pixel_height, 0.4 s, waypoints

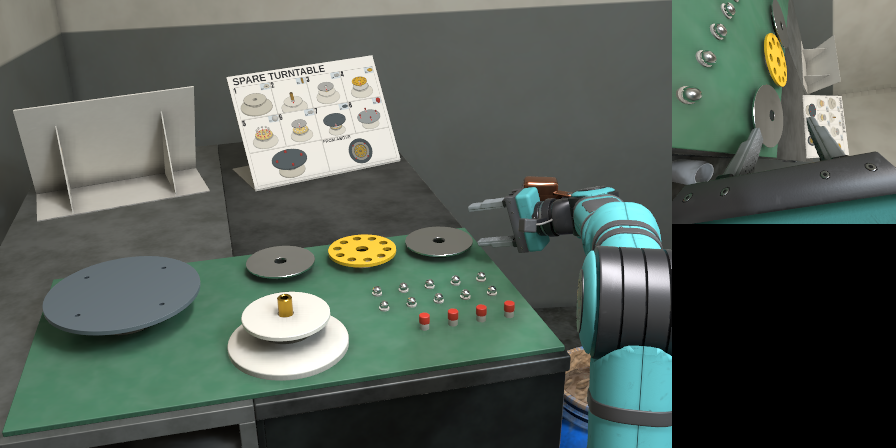R 247 612 1342, -80 29 53, -25 -96 15, 62. Camera 701, -2 41 91, 100 5 0

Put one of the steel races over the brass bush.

R485227077501502505500
